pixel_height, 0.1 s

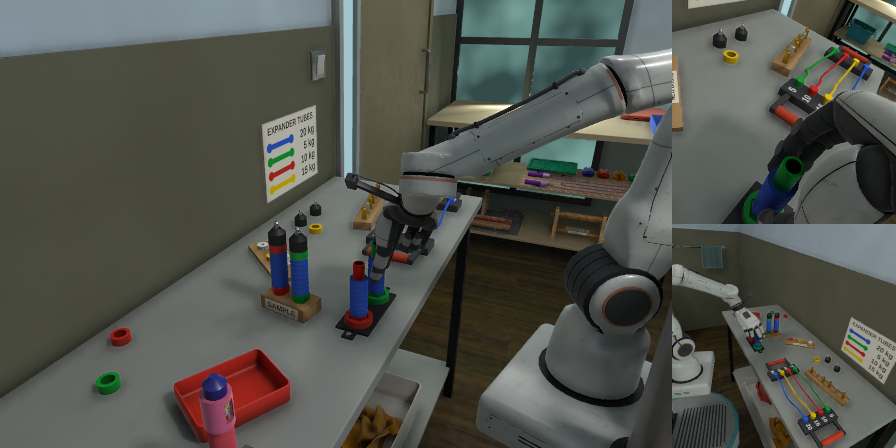R 80 484 879, -26 96 7, 21 -1 98, 37, tips 22 37 176, 35 95 178, 9 95 178, -14 60 82, -32 59 74. Base. Camera 567, 0 41 91, 100 1 0

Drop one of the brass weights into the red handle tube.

R378265084500500500499t500501500i499501500m500501500r501495506l502496506 B500500500
